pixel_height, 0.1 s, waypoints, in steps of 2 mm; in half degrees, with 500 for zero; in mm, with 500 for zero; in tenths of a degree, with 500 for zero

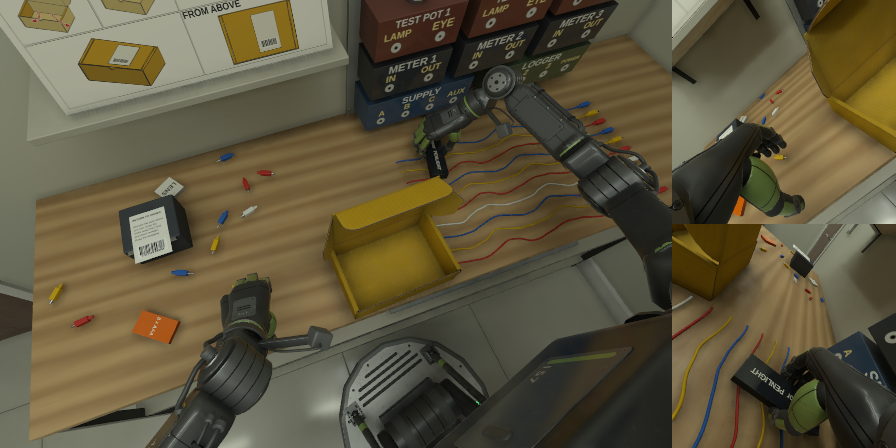R 242 721 546, 1 100 0, -99 1 -12, 37, tips 16 19 124, 20 71 125, 4 71 125, -13 70 121, -27 68 109. L -130 616 117, 0 100 0, 24 0 -97, 71, tips 15 -4 124, 21 -90 125, 4 -90 125, -12 -91 122, -27 -90 109. Base. Camera 1539, -1 90 43, 100 1 0

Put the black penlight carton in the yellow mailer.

R434147416500501500486t501517496i500488497m500496499r500499500l500499500 L267312461500499500502t500501499i500499500m500499500r500499500l499498500 B500500500
